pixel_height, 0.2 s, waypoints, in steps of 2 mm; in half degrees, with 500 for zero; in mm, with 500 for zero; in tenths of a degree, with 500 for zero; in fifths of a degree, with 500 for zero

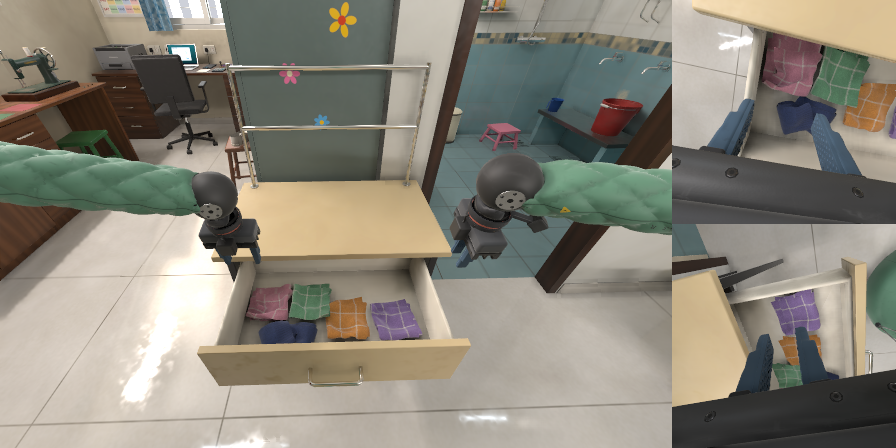R 264 421 406, 0 98 20, 3 20 -98, 25. L -225 481 455, 0 98 18, 100 -1 2, 61. Base. Head 0 39. Camera 1366, 0 63 77, 100 0 0

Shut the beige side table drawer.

R446263469499500500500 L237254449503500501503 B500500500
